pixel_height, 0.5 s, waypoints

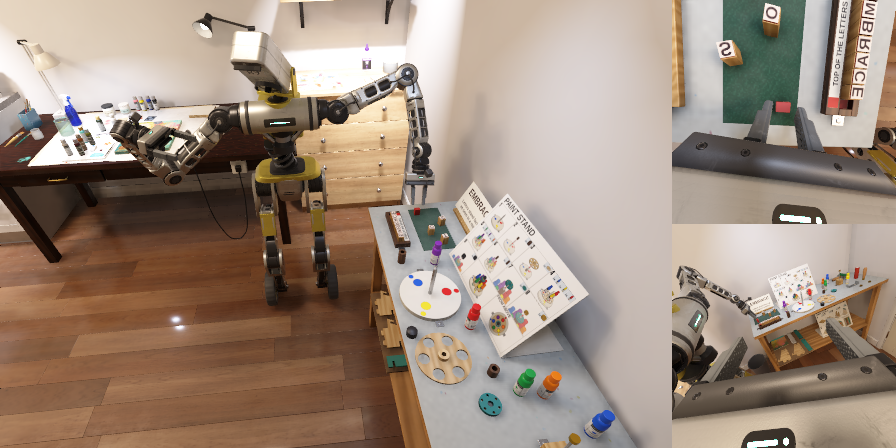R -504 569 1056, 96 19 -20, -21 3 -98, 110. L 319 919 1206, -2 92 -39, -100 0 5, 31. Base. Camera 983, -1 65 76, 100 2 0

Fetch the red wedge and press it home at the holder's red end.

R182147414 L417201063491483500500 B500500500
